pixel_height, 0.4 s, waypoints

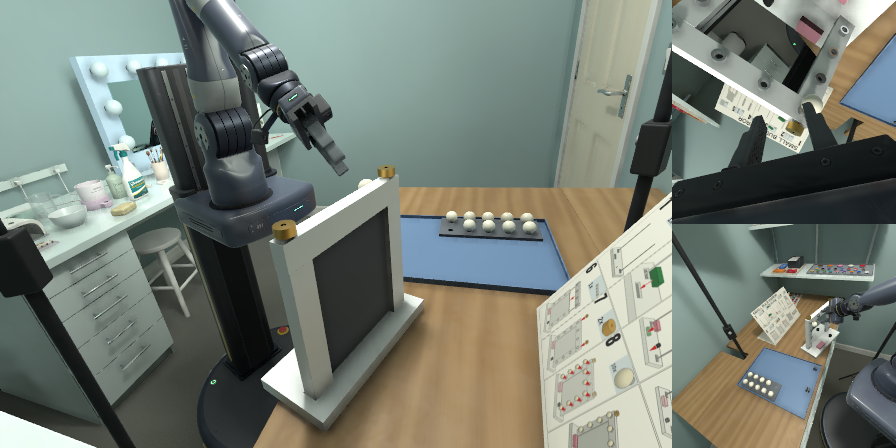R -15 149 552, 51 67 -54, 6 60 80, 44. Base. Camera 454, -5 43 90, 99 12 0

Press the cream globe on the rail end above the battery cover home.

R341159314519479519533 B500500500
